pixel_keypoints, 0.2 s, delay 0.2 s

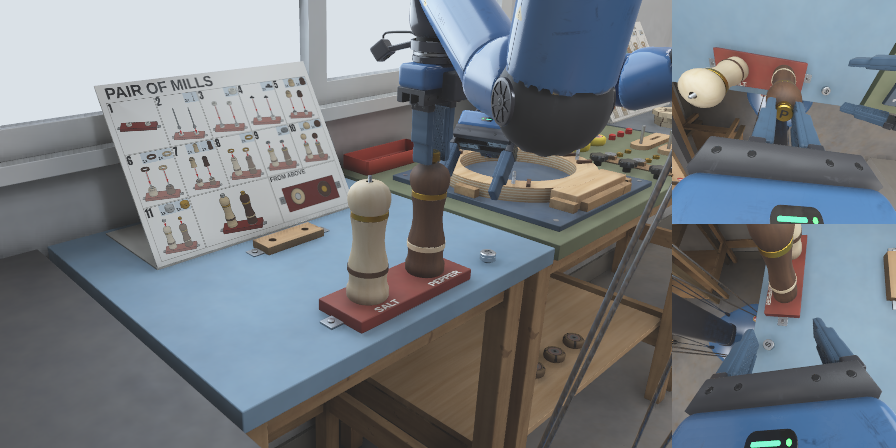R 209 -62 998, -39 88 -28, -83 -21 51, 77. L 132 -99 872, 0 93 37, 76 -24 60, 24. Base. Camera 422, 0 -93 -38

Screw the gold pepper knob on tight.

R654346500 L599260500611389497576395504 B500500500
